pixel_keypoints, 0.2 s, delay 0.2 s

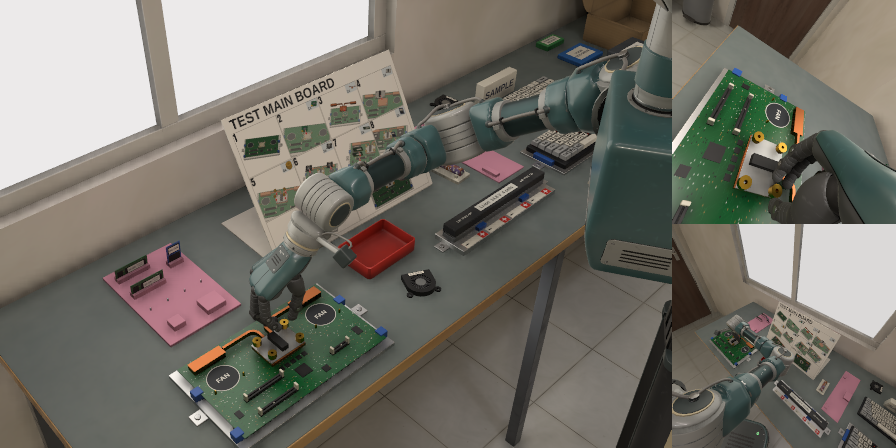R -88 157 1312, 8 75 66, -88 36 -30, 16, tips 14 31 124, 23 61 125, 7 61 125, -10 40 60, -22 41 53. Base. Camera 1802, 0 -78 -63

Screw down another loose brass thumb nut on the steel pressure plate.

R441566496451625505443653492t501500500i500501500m500501501r500500503l501499505 B500500500
